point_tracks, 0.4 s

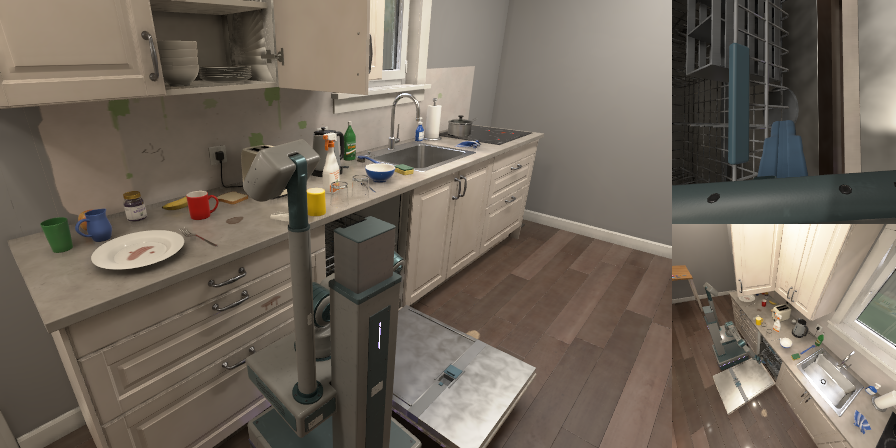R 155 439 1972, -12 33 94, 60 77 -20, 0. Base. Camera 1508, -1 -91 -40
0: (370.1, 305.6, 1.860)
1: (364.1, 307.0, 1.974)
2: (366.5, 310.2, 1.970)
base: (0.000, 0.000, 0.000)

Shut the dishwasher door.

0: (370.1, 305.6, 1.859)
1: (364.1, 307.0, 1.974)
2: (366.5, 310.2, 1.970)
base: (-0.094, 0.000, 0.000)
